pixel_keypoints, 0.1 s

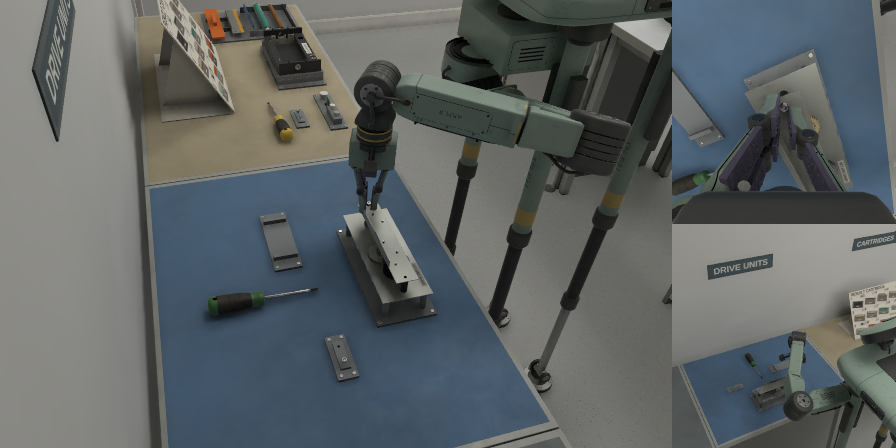R 64 -46 1139, -3 76 65, 99 10 -8, 8. Base. Camera 814, 2 -76 -66

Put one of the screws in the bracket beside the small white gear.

R534387502526460505534466499 B500500500
